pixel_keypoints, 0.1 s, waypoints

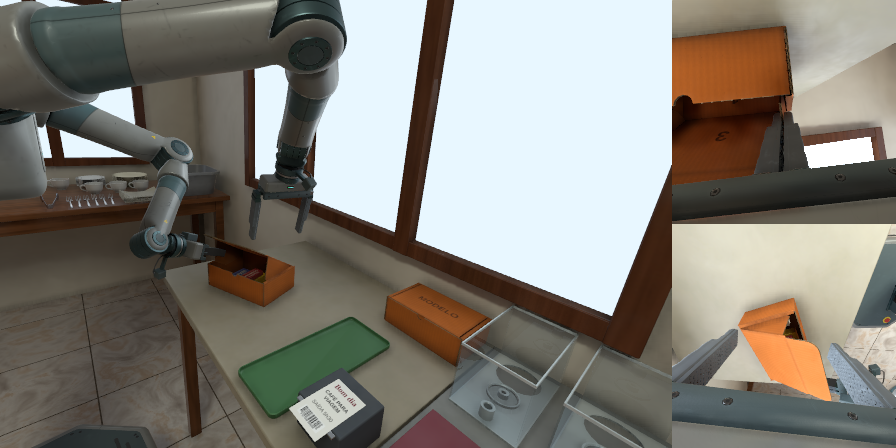R -164 18 885, -26 81 52, -81 11 -57, 128. L -389 95 1071, 39 18 90, -89 -16 42, 2. Base. Camera 556, 7 -95 -31

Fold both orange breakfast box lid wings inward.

R439447546451501533407508517 L356535500383541498386542502 B500500500
